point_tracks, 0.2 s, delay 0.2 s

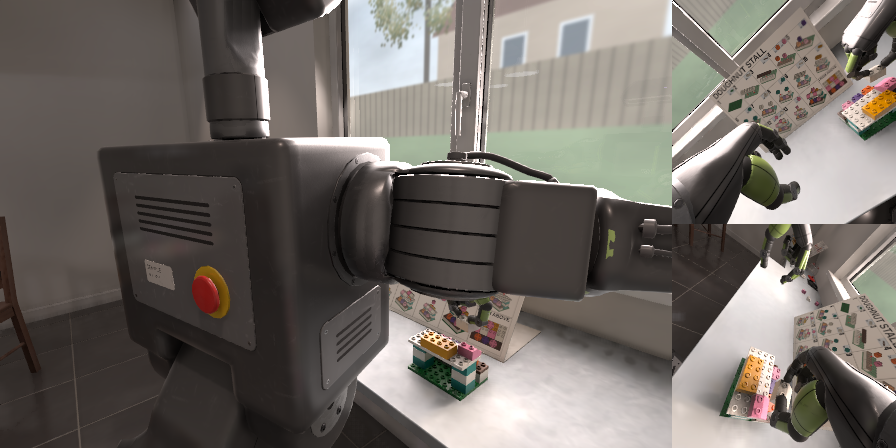R 252 189 677, 3 98 21, -38 -18 90, 11, tips 18 29 107, 18 64 108, 6 44 66, -10 42 59, -22 41 53. L 37 109 802, 3 97 22, -81 15 -56, 40, tips 15 -19 125, 24 -74 126, 6 -74 125, -10 -40 66, -21 -39 59. Base. Camera 1234, -3 -97 -22
0: (467.7, 261.0, 0.652)
1: (470.3, 323.2, 0.663)
2: (458.9, 316.4, 0.691)
3: (0.018, 0.029, 0.107)
4: (0.018, 0.064, 0.108)
5: (0.006, 0.044, 0.066)
6: (-0.010, 0.042, 0.059)
7: (-0.022, 0.041, 0.053)
10: (350.0, 219.6, 0.776)
11: (340.6, 273.4, 0.785)
12: (361.1, 267.4, 0.819)
13: (0.015, -0.019, 0.125)
14: (0.024, -0.074, 0.126)
15: (0.006, -0.074, 0.125)
16: (-0.010, -0.040, 0.066)
17: (-0.021, -0.039, 0.059)
base: (0.000, 0.000, 0.000)

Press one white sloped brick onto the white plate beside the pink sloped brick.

0: (455.5, 264.4, 0.657)
1: (457.3, 324.0, 0.676)
2: (448.6, 320.1, 0.692)
3: (0.018, 0.033, 0.105)
4: (0.018, 0.061, 0.107)
10: (350.1, 219.7, 0.776)
11: (340.6, 273.4, 0.785)
12: (361.1, 267.5, 0.819)
